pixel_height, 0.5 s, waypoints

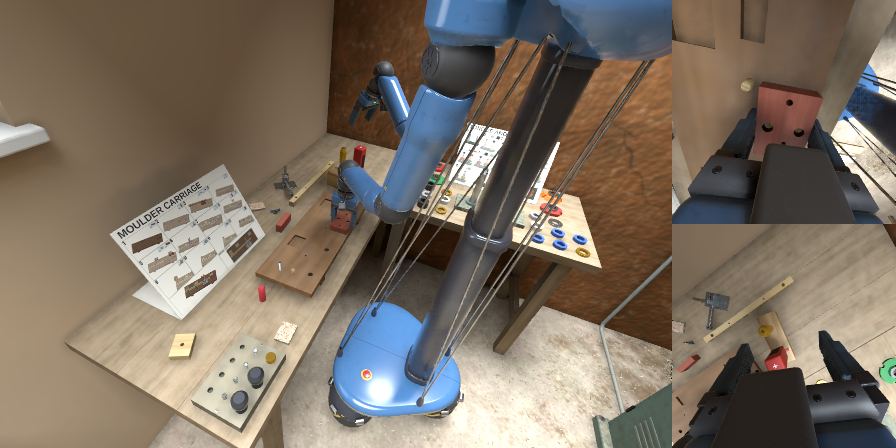R 142 492 1330, -26 93 28, 73 0 68, 94. L 86 755 956, 0 100 0, 92 0 -38, 69. Base. Camera 814, 5 63 78, 100 -8 0

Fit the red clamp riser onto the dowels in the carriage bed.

R359119322 L342221055500500500515 B500500500
